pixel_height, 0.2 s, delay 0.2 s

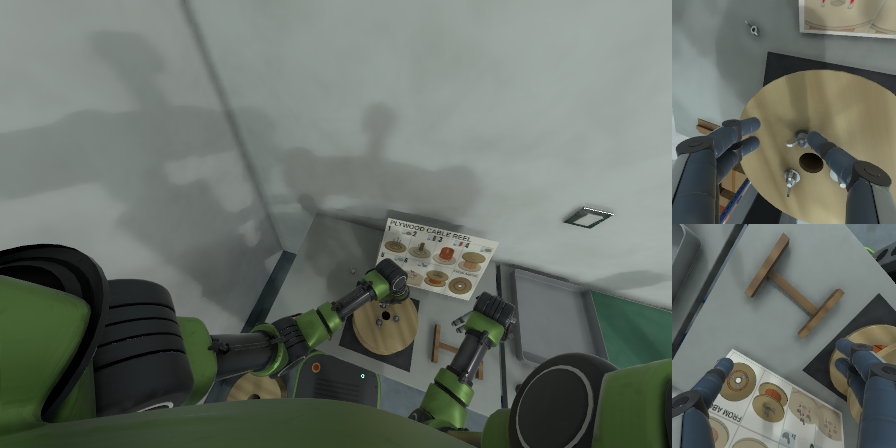R 464 845 180, 0 100 0, -90 0 -43, 112, tips 0 -65 145, 12 64 147, -12 64 147. L 164 885 257, -27 96 6, 94 28 -20, 50, tips 0 33 146, 12 -34 146, -12 -34 146. Base. Camera 1033, 0 83 56, 100 0 0

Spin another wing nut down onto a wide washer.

R471317188500500500501t500500500i500500500m500500500 L377304148500500500506t500505500i500500500m500500500 B500500500
